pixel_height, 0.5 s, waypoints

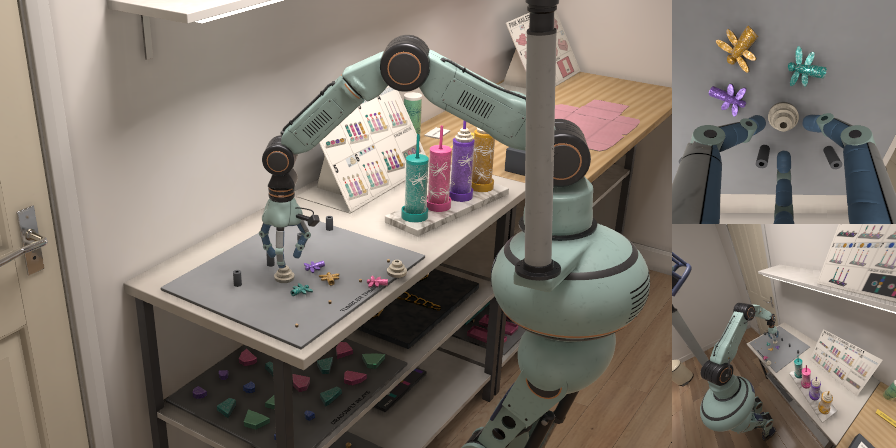R -127 986 1841, 0 100 -1, -90 0 -43, 49, tips 0 -32 147, 29 16 147, -28 16 146. Base. Camera 1057, 0 44 90, 100 0 0

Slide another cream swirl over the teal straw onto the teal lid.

R283269034500501499501i500500500m500500500 B500500500
